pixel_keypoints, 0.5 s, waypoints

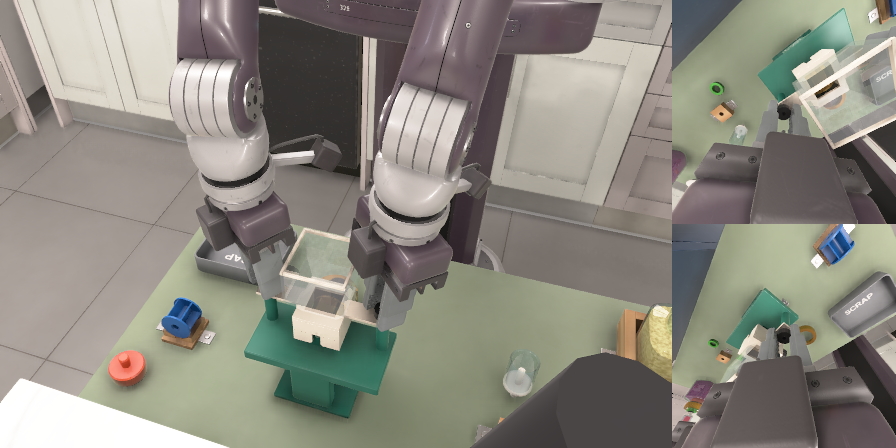R -76 57 677, 11 73 67, -53 -53 66, 20. L 50 85 644, -9 71 69, -44 -66 61, 20. Base. Camera 647, -1 -73 -69

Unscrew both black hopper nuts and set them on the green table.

R407448503440573520422578481 L570498499540619482560620522 B500500500
